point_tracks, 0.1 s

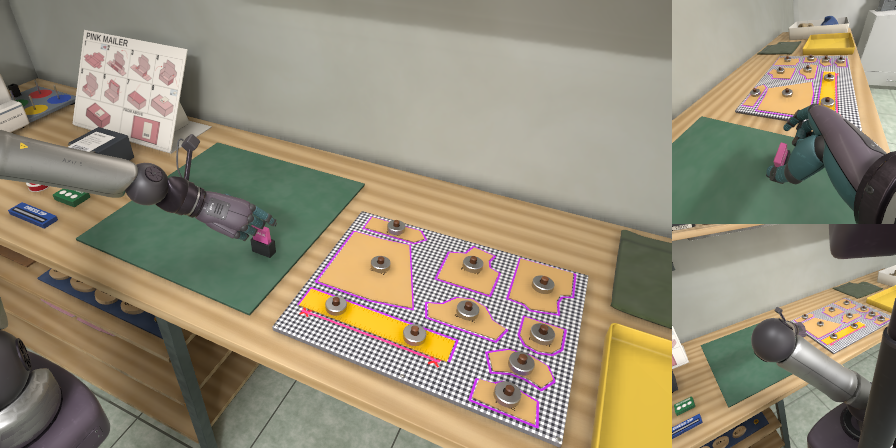R -168 -13 1052, 32 21 92, 89 27 -37, 43, tips 15 7 125, 15 87 125, 6 44 74, -10 40 65, -21 39 59. Base. Camera 746, -1 -79 -61
0: (224.9, 202.9, 0.941)
1: (242.6, 212.9, 1.064)
2: (267.6, 220.8, 1.040)
3: (0.015, 0.007, 0.125)
4: (0.015, 0.087, 0.125)
5: (0.006, 0.044, 0.074)
6: (-0.010, 0.040, 0.065)
7: (-0.021, 0.039, 0.059)
base: (0.000, 0.000, 0.000)

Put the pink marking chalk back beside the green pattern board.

0: (220.2, 183.4, 0.913)
1: (234.6, 202.3, 1.034)
2: (260.9, 209.4, 1.012)
4: (0.015, 0.087, 0.126)
6: (-0.010, 0.040, 0.066)
7: (-0.021, 0.039, 0.060)
